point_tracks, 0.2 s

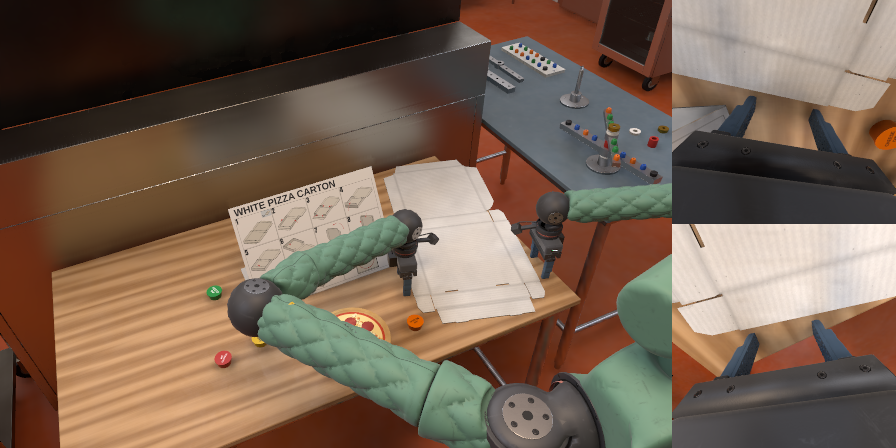R 586 115 1634, 6 75 65, -11 -65 76, 75. L 193 162 1616, 6 75 65, 11 65 -75, 75. Base. Camera 2023, -6 -75 -65
0: (546.4, 232.0, 1.555)
1: (545.2, 274.9, 1.598)
2: (532.6, 251.7, 1.670)
10: (403.7, 249.5, 1.537)
11: (406.2, 292.4, 1.580)
12: (399.5, 268.3, 1.652)
base: (0.000, 0.000, 0.000)

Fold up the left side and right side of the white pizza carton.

0: (545.0, 232.7, 1.555)
1: (544.6, 275.5, 1.598)
2: (530.7, 252.6, 1.669)
10: (406.0, 249.2, 1.539)
11: (407.8, 292.2, 1.581)
12: (402.3, 268.0, 1.653)
